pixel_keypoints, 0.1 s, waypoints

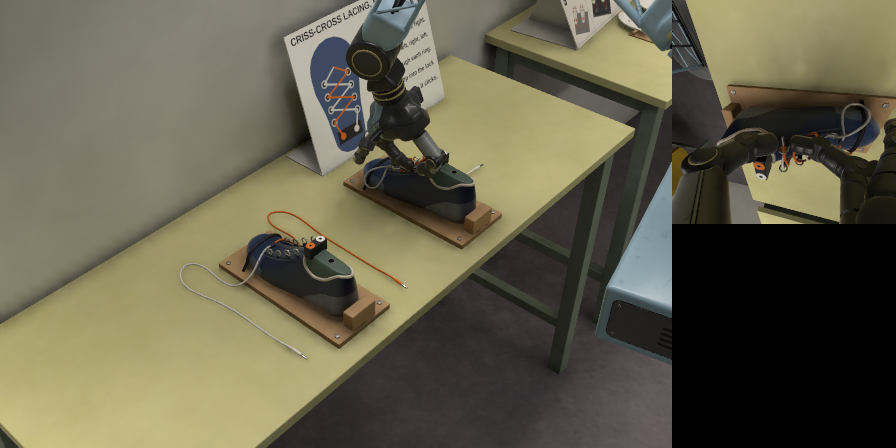R 155 -104 1673, 32 71 63, -68 -29 67, 13, tips 0 -19 158, 30 125 157, 0 17 160, -30 123 158. Base. Camera 1087, -2 -77 -63

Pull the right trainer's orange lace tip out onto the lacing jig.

R563348502587424501573416503t500500500i500500501m500500500r500502498 B500500500
